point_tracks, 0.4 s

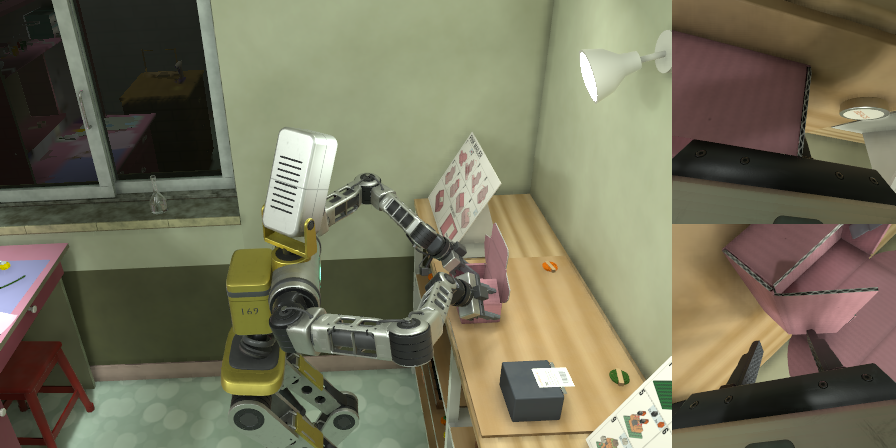R 417 212 1659, 76 27 59, -3 -89 45, 62. L 412 148 1867, 77 55 33, -2 -50 86, 9. Base. Camera 1121, -4 -86 -50
0: (462.8, 293.7, 1.588)
1: (493.9, 317.6, 1.641)
2: (489.6, 288.3, 1.677)
10: (444.3, 251.1, 1.827)
11: (471.7, 269.7, 1.879)
12: (473.7, 275.3, 1.854)
base: (0.000, 0.000, 0.000)

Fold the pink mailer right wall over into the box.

0: (459.2, 279.9, 1.632)
1: (491.3, 307.1, 1.667)
2: (486.6, 286.6, 1.713)
10: (444.1, 251.5, 1.828)
11: (472.0, 270.9, 1.876)
12: (473.3, 274.7, 1.859)
